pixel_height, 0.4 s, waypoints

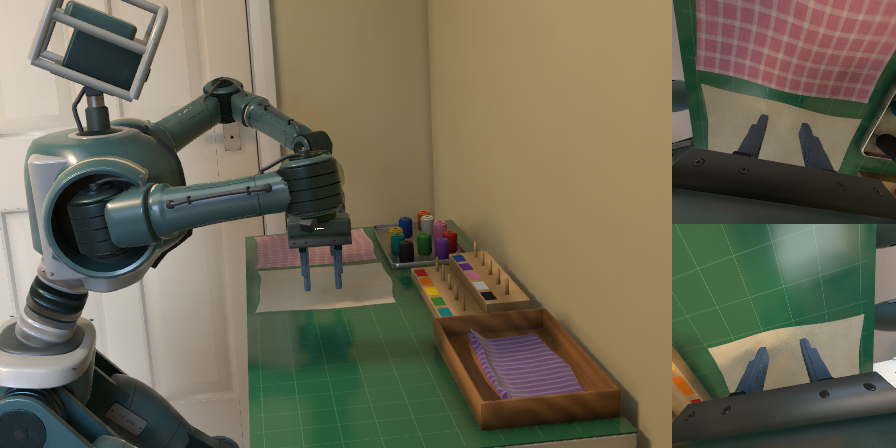R -56 538 1649, 0 100 0, -100 0 -5, 44. L -66 539 1863, 0 100 0, 100 0 5, 44. Base. Camera 582, -1 25 97, 100 6 0

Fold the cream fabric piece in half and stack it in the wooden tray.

R323297014500500500500 L319263013 B500500500
